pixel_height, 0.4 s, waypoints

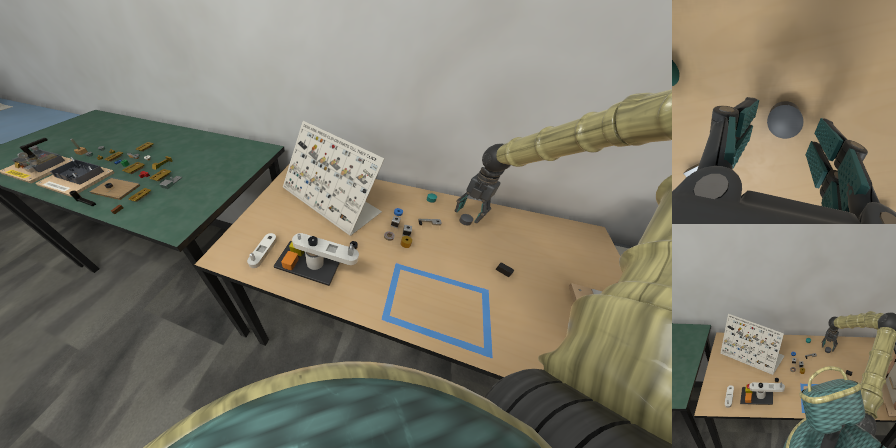R 510 645 710, -1 100 1, 66 1 -75, 68. Base. Head -16 45. Camera 698, 0 71 71, 100 0 0

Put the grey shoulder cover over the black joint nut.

R467217020 B500500500 E501500
